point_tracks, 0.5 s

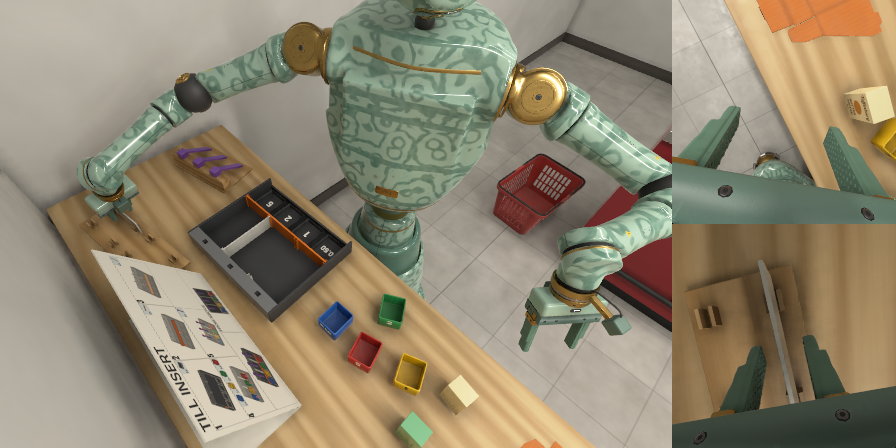R -599 -34 1040, -28 39 87, 62 -62 48, 36. L 398 221 700, 0 84 54, -100 4 -7, 80. Base. Camera 857, 2 -61 -79
0: (109.4, 190.5, 0.935)
1: (110.7, 216.8, 1.027)
2: (128.9, 204.7, 1.054)
10: (568.7, 293.5, 0.636)
11: (521.4, 342.6, 0.697)
12: (572.6, 339.4, 0.704)
base: (0.000, 0.000, 0.000)

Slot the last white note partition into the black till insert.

0: (110.7, 192.4, 0.944)
1: (117.6, 214.5, 1.044)
2: (124.1, 210.2, 1.054)
10: (568.7, 293.5, 0.636)
11: (521.5, 342.7, 0.697)
12: (572.7, 339.4, 0.704)
